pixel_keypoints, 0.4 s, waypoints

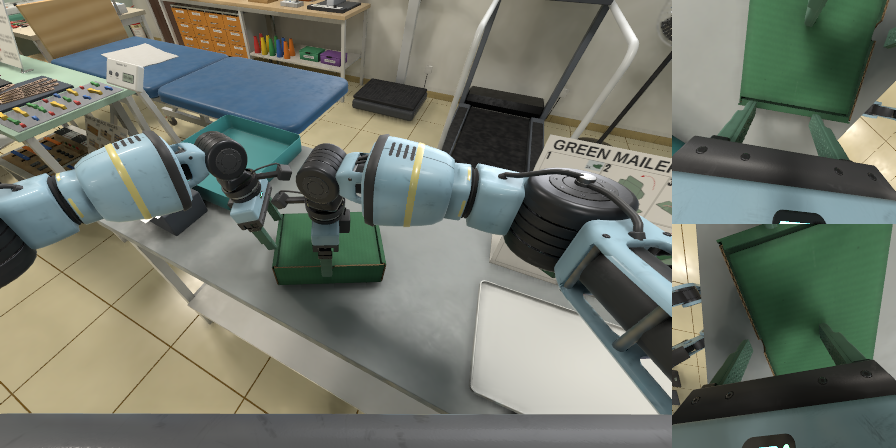R -19 57 577, 0 65 76, -1 -76 65, 94. L -142 13 613, 27 63 73, 0 76 -65, 74. Base. Head 0 49. Camera 555, 0 -66 -75

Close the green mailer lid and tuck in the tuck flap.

R489462455490562452490493467 L403433457428521458434469470 B500500500 E499500
